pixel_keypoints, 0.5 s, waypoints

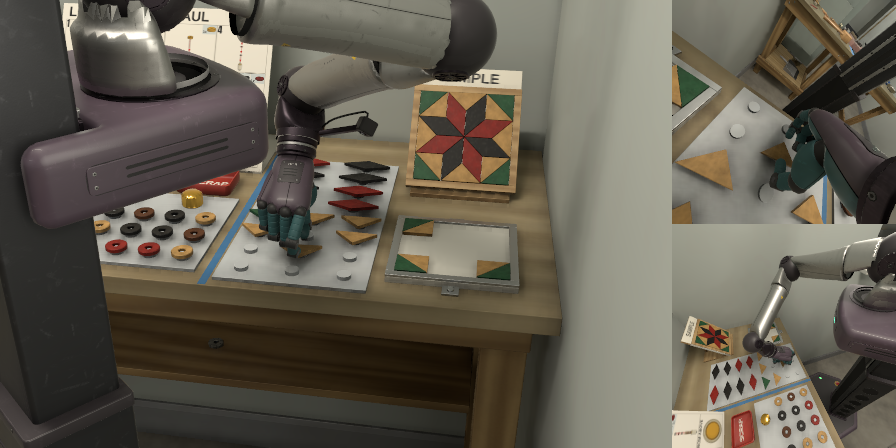R -55 38 1215, 0 89 46, -19 45 -87, 21, tips 17 22 106, 17 72 108, 6 43 74, -9 40 66, -21 39 59. Base. Camera 608, 0 -89 -46

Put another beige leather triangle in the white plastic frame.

R461434503466535500460552506t500504500i500495500m500500500r500500500l499500499 B500500500
